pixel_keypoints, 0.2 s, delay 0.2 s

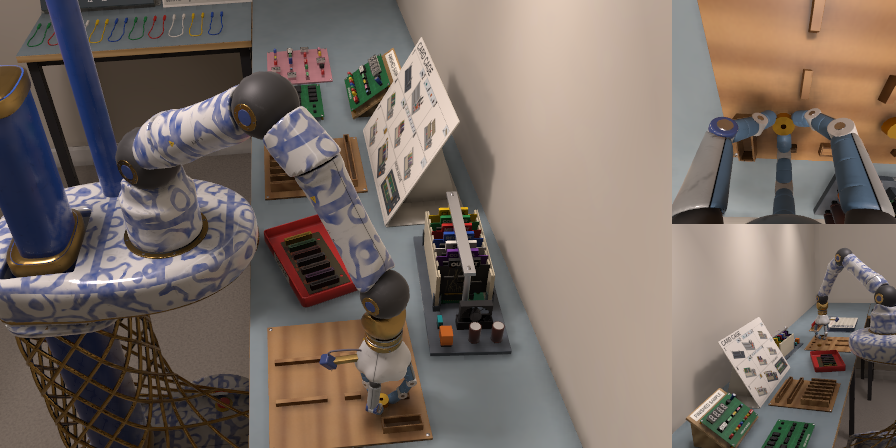R 79 299 1198, 2 78 63, 36 -59 72, 20, tips 0 -19 146, 16 10 146, -15 9 145. Base. Camera 1003, -3 -78 -63

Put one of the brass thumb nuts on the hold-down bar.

R554637475551720480554703472t500508497i490494495m508495496
